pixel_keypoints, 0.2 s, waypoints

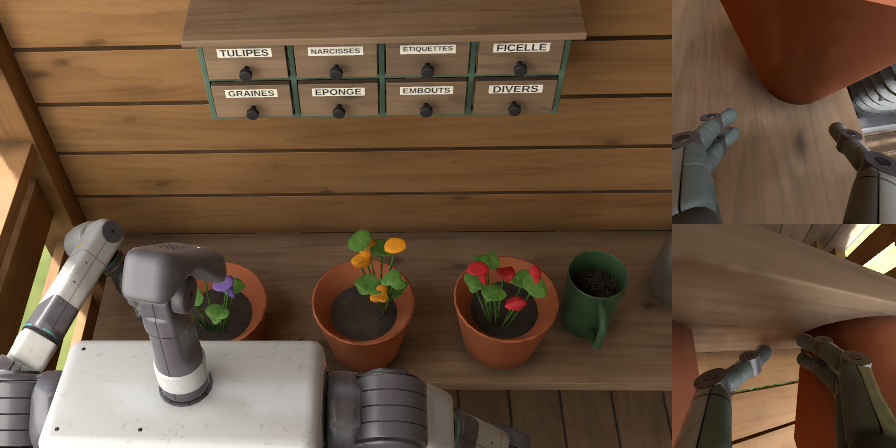R -108 261 1878, -30 -26 92, -93 31 -22, 27, tips 0 -23 146, 12 22 147, -12 22 147. L -361 183 1925, 64 62 45, -23 71 -66, 101, tips 0 59 145, 12 -58 147, -12 -58 147. Camera 2260, -5 -62 -78

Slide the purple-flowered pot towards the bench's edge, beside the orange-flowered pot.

R464725489457688491433703488t500495500i500505500m500505500 L293571504321655501343590504t500502500i500498500m500498500
